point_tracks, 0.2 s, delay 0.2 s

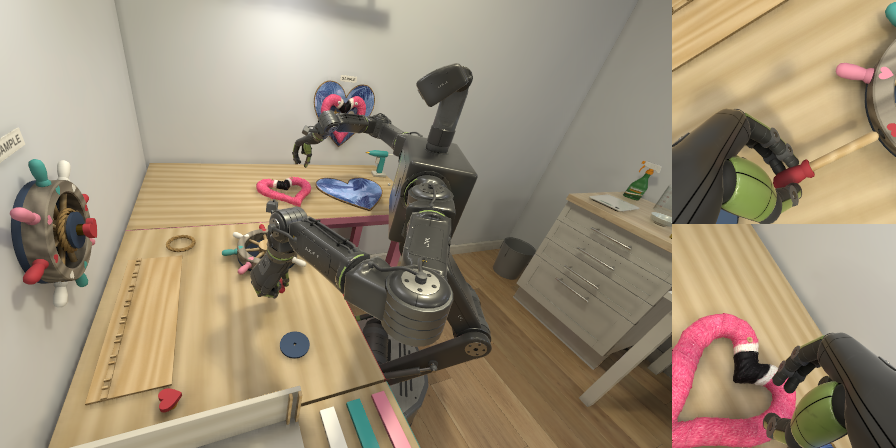R -143 -258 1263, -14 84 52, -76 -43 48, 28, tips 15 26 124, 23 69 125, 7 69 125, -10 41 66, -21 39 60. L -143 156 755, 25 59 77, 87 -48 8, 13, tips 15 -32 124, 23 -60 126, 6 -61 125, -10 -43 56, -22 -42 51. Base. Camera 609, 15 -84 -52
0: (303.5, 133.3, 1.201)
1: (305.1, 163.6, 1.252)
2: (297.0, 159.9, 1.275)
3: (0.015, 0.026, 0.124)
4: (0.023, 0.069, 0.125)
5: (0.007, 0.069, 0.125)
6: (-0.010, 0.041, 0.066)
7: (-0.021, 0.039, 0.060)
10: (256.8, 261.6, 0.663)
11: (284.2, 281.5, 0.757)
12: (272.5, 288.1, 0.754)
13: (0.015, -0.032, 0.124)
14: (0.023, -0.060, 0.126)
15: (0.006, -0.061, 0.125)
16: (-0.010, -0.043, 0.056)
17: (-0.022, -0.042, 0.051)
base: (0.000, 0.000, 0.000)

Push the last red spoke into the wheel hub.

0: (303.5, 133.3, 1.201)
1: (305.1, 163.6, 1.251)
2: (297.0, 159.8, 1.275)
3: (0.014, 0.025, 0.125)
5: (0.007, 0.069, 0.124)
7: (-0.022, 0.039, 0.059)
10: (257.9, 262.2, 0.669)
11: (283.0, 283.7, 0.761)
12: (276.0, 287.5, 0.759)
13: (0.017, -0.048, 0.119)
14: (0.022, -0.050, 0.123)
15: (0.006, -0.054, 0.122)
17: (-0.021, -0.041, 0.051)
